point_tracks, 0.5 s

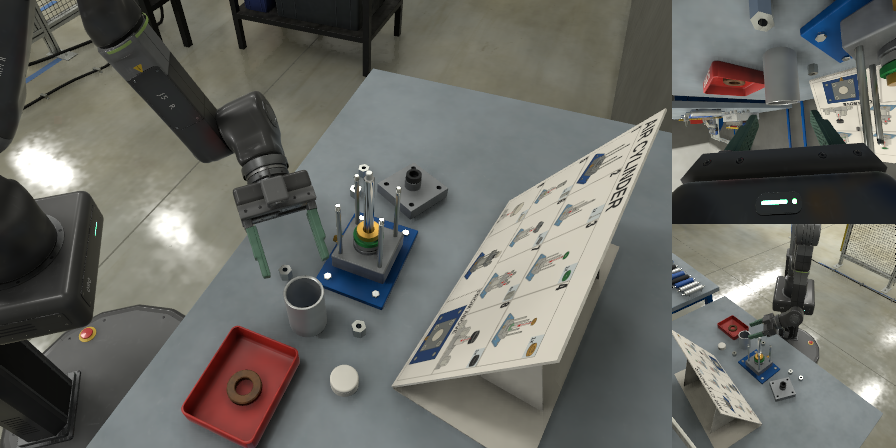R -59 52 687, 32 92 -21, 94 -28 19, 75. Base. Camera 660, -4 -65 -76
0: (269.1, 182.8, 0.712)
1: (261.0, 269.4, 0.677)
2: (325.1, 249.7, 0.696)
base: (0.000, 0.000, 0.000)

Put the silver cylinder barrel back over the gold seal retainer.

0: (270.5, 189.8, 0.713)
1: (262.6, 276.7, 0.678)
2: (326.6, 256.7, 0.696)
base: (0.000, 0.000, -0.001)
